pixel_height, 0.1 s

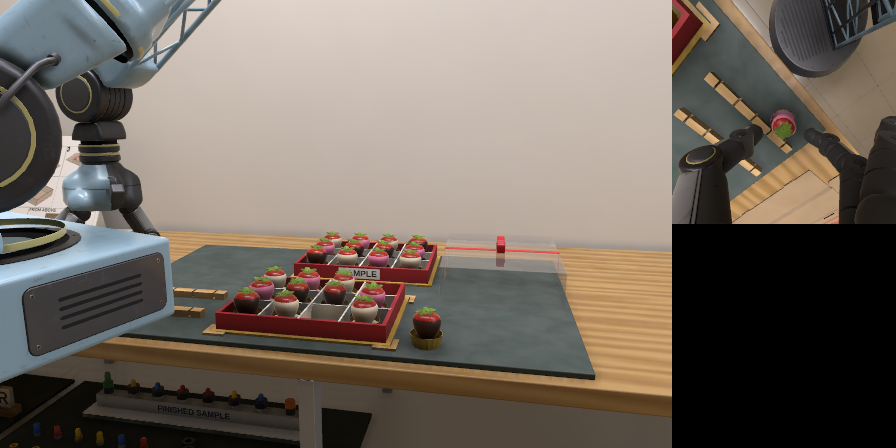R -366 266 910, -1 100 -2, -86 -2 -51, 55, tips 0 -41 176, 30 123 159, 0 38 178, -30 125 157. Camera 353, 0 21 98, 100 2 0

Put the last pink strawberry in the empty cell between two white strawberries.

R108272086500499502501t500499500i500503498m500500500r500500500
